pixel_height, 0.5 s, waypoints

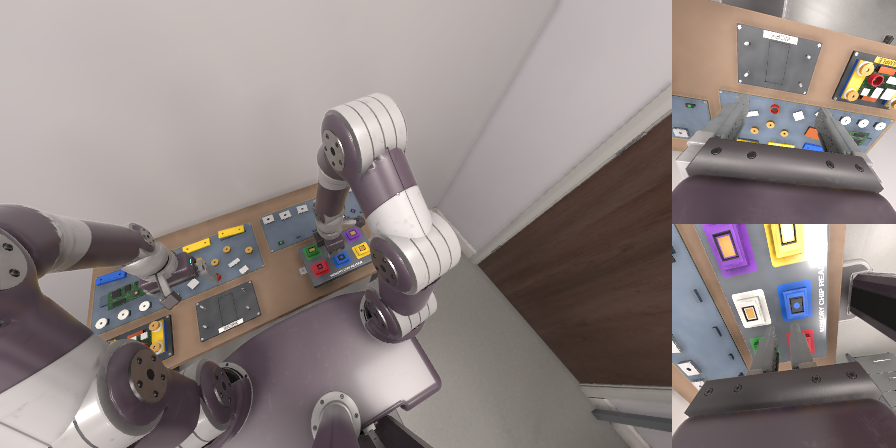R -17 667 336, 0 100 0, 43 0 -90, 20. L -366 579 188, -1 100 0, -90 0 -43, 94. Base. Camera 743, 0 84 55, 100 0 0

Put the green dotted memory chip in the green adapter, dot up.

R281238051501498500500 L191285164 B500500500
